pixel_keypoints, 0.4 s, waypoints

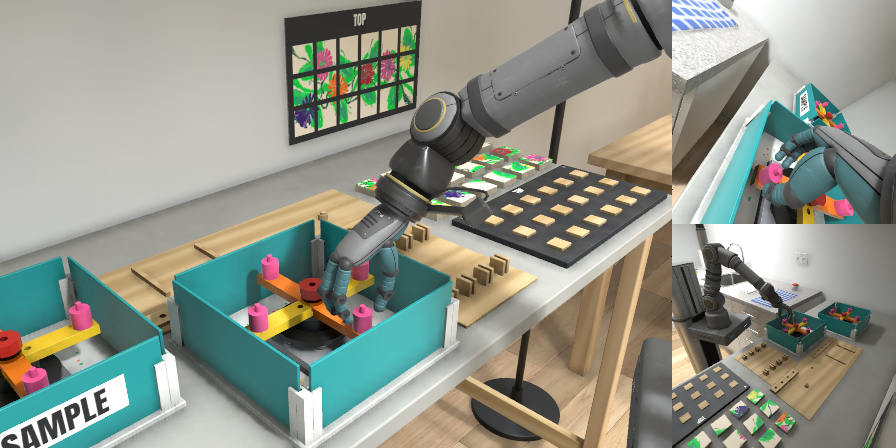R 29 93 710, 1 90 43, -91 18 -36, 29, tips 13 18 104, 20 60 105, 6 60 105. Base. Camera 478, 0 -90 -43

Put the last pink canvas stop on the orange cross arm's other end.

R570375432590530441541547434t500495500i500505500m500505500 B500500500
